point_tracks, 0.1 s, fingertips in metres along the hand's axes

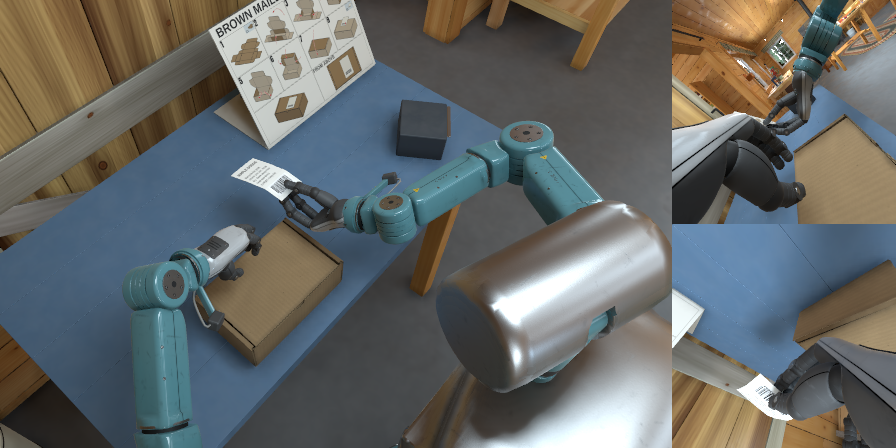R -88 -66 1050, -80 -59 10, -37 62 69, 0, tips 15 40 124, 21 53 125, 4 53 125. L -160 64 981, 14 30 94, -49 85 -19, 30, tips 15 -25 124, 21 -69 125, 4 -69 125. Base. Camera 1823, 3 -57 -82
0: (339.4, 225.2, 1.038)
1: (290.0, 184.2, 1.043)
2: (286.6, 191.3, 1.057)
3 thumb: (0.015, 0.040, 0.124)
4 index: (0.021, 0.053, 0.125)
5 middle: (0.004, 0.053, 0.125)
10: (221.2, 241.5, 0.867)
11: (236.6, 271.7, 0.976)
12: (251.3, 247.5, 0.985)
13 thumb: (0.015, -0.025, 0.124)
14 index: (0.021, -0.069, 0.125)
15 middle: (0.004, -0.069, 0.125)
base: (0.000, 0.000, 0.000)

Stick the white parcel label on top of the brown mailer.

0: (341.6, 248.6, 1.003)
1: (290.3, 208.9, 1.024)
2: (288.5, 216.0, 1.038)
3 thumb: (0.016, 0.044, 0.123)
4 index: (0.021, 0.051, 0.124)
5 middle: (0.004, 0.052, 0.125)
10: (221.3, 241.6, 0.867)
11: (236.7, 271.8, 0.976)
12: (251.4, 247.6, 0.985)
13 thumb: (0.016, -0.025, 0.124)
15 middle: (0.004, -0.070, 0.125)
